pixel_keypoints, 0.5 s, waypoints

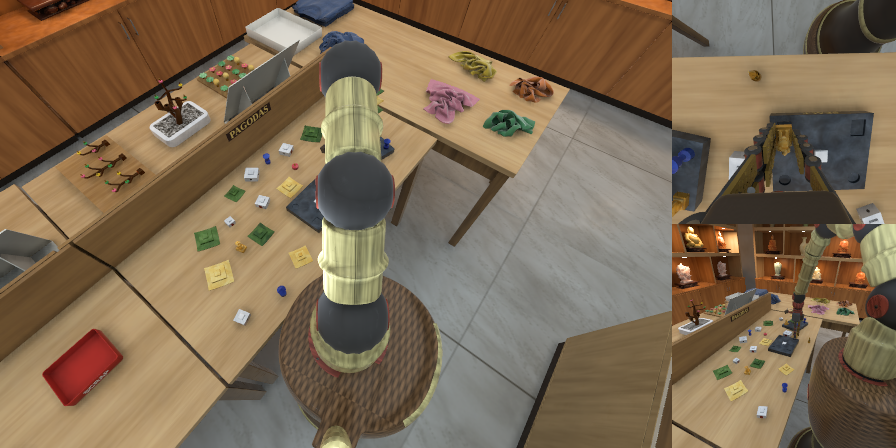R 22 -135 1190, 0 50 86, -60 69 -40, 25. Base. Camera 1828, 0 -49 -87

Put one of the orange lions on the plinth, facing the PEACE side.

R505419513507445510502453514
